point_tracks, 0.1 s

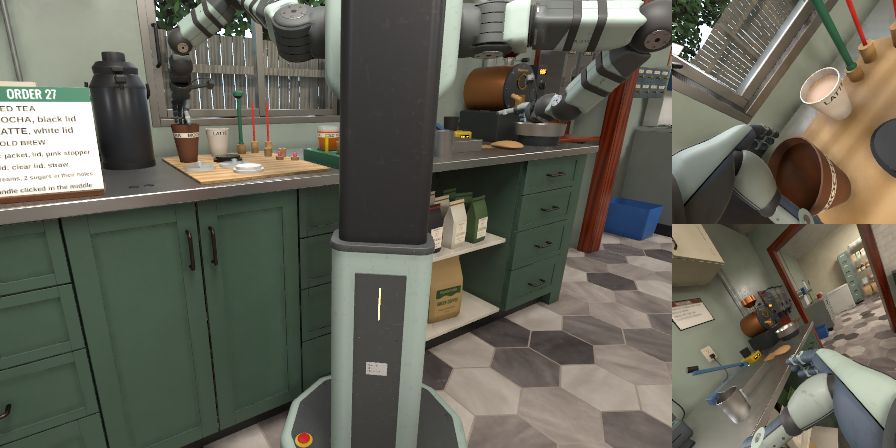R 538 -343 1215, -53 -9 85, 84 -16 51, 81, tips 13 -16 101, 18 94 102, 3 95 103, -11 95 99. L -500 -335 1318, -1 95 30, 48 27 -84, 81, tips 13 22 97, 18 -100 98, 3 -101 99, -11 -101 95. Base. Camera 1131, 1 -95 -30
0: (548.2, 105.3, 1.114)
1: (499.5, 112.0, 1.190)
2: (519.7, 111.5, 1.241)
3: (0.013, -0.016, 0.101)
4: (0.018, 0.094, 0.102)
5: (0.003, 0.095, 0.103)
6: (-0.011, 0.095, 0.099)
10: (181.3, 84.5, 1.282)
11: (187.8, 123.5, 1.276)
12: (183.0, 121.8, 1.360)
13: (0.013, 0.022, 0.097)
14: (0.018, -0.100, 0.098)
15: (0.003, -0.101, 0.099)
16: (-0.011, -0.101, 0.095)
base: (0.000, 0.000, 0.000)

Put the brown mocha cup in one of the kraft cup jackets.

3: (0.013, -0.015, 0.101)
4: (0.018, 0.095, 0.101)
10: (181.6, 87.1, 1.284)
11: (188.1, 126.0, 1.279)
12: (183.3, 124.1, 1.363)
13: (0.013, 0.021, 0.097)
14: (0.018, -0.100, 0.097)
15: (0.003, -0.100, 0.099)
16: (-0.010, -0.100, 0.096)
